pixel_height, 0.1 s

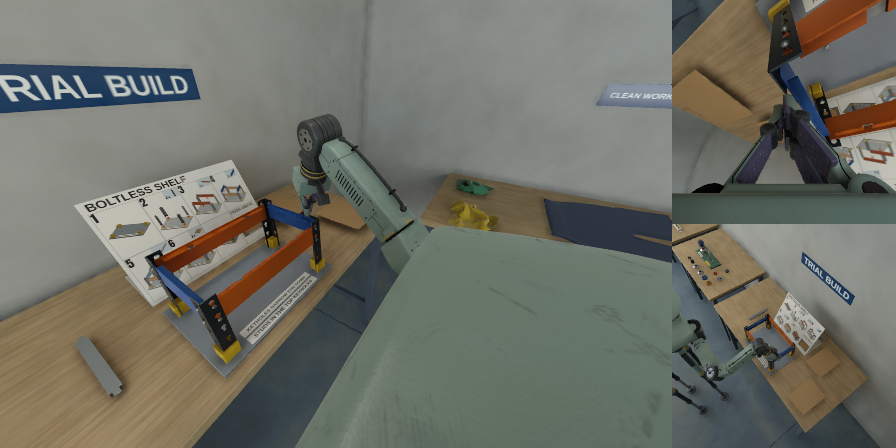R -83 316 568, -21 89 40, -90 -1 -44, 0. Base. Head -57 33. Camera 516, 0 55 84, 100 0 0

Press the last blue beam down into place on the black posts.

R305206204498500499505 B500500500 E500500
